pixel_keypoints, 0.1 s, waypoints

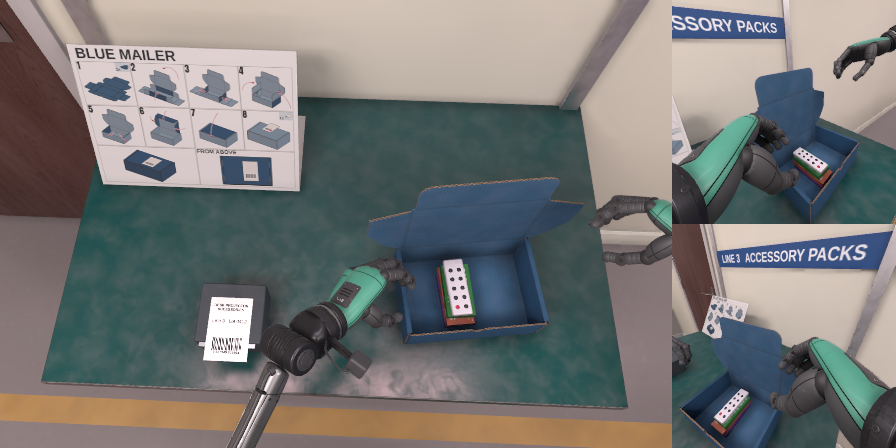R 407 23 849, -64 27 72, -24 -96 14, 37, tips 15 21 124, 21 73 125, 4 73 125, -13 75 121, -27 77 110. L 104 121 896, 64 25 73, -31 95 -5, 40, tips 15 -19 124, 21 -74 125, 4 -74 125, -12 -75 122, -27 -77 110. Base. Camera 1848, 0 -40 -91

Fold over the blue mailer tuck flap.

R849446499760497489757437493t500498500i500501500m500501500r500500500l500500500 L491583515545617505546557510t500500500i500500500m500500500r500500500l500500500
